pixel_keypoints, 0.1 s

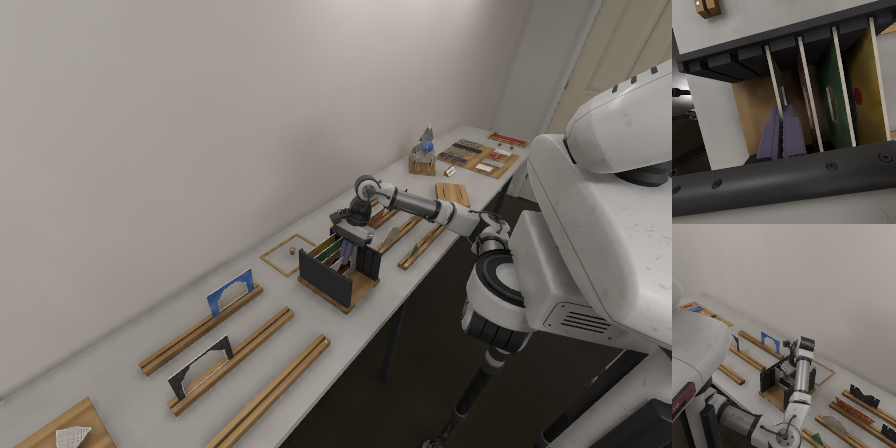R 23 105 944, -28 91 31, -76 -41 50, 2. Base. Camera 753, 3 -80 -60

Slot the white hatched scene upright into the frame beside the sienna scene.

R519496500512556497502548503 B500500500
